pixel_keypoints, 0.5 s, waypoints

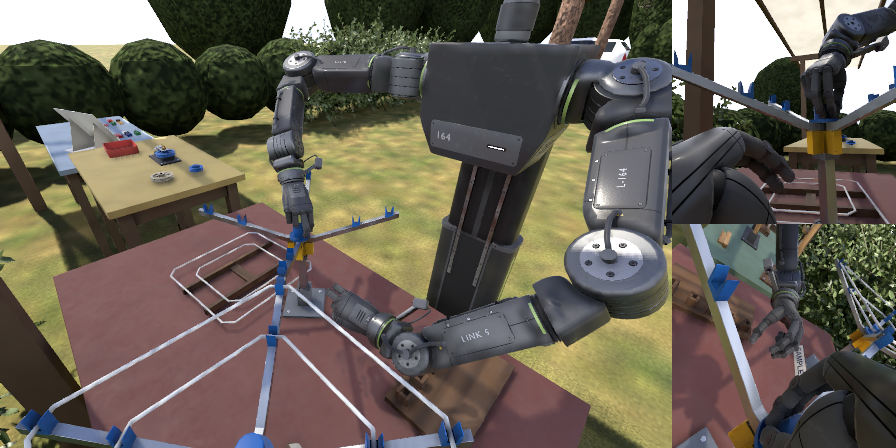R -74 15 744, 1 86 52, 32 49 -81, 5, tips 17 32 102, 19 43 103, 7 56 103, -9 36 47, -18 35 43. L 20 158 666, -23 3 97, 83 52 18, 40, tips 12 -13 105, 20 -66 105, 5 -65 105, -9 -34 55, -18 -33 50. Base. Camera 641, 1 -86 -52

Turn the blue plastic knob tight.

R461438495462500509467515483t496483503i502519503m500508502r500498505l501497505 L522629501519619502494597501t501500500i499499500r500500500l500500499 B500500500
